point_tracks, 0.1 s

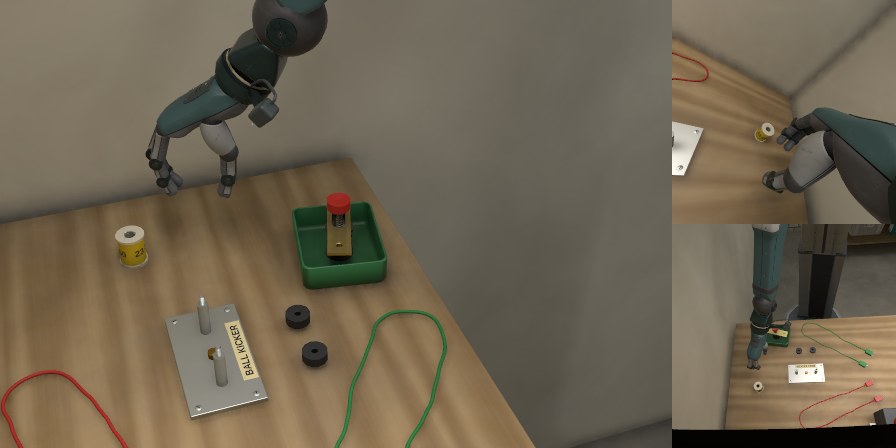R -159 -47 1047, 1 80 61, -98 -11 16, 45, tips 15 17 125, 24 77 125, 7 77 126. Base. Camera 1567, -1 -79 -61
0: (186.1, 90.6, 0.975)
1: (224.6, 185.5, 1.042)
2: (170.7, 179.6, 1.053)
3: (0.015, 0.017, 0.125)
4: (0.024, 0.077, 0.125)
5: (0.007, 0.077, 0.126)
base: (0.000, 0.000, 0.000)

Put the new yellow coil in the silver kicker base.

0: (141.2, 98.7, 0.980)
1: (182.1, 192.3, 1.048)
2: (128.6, 186.7, 1.058)
4: (0.024, 0.078, 0.125)
5: (0.007, 0.077, 0.125)
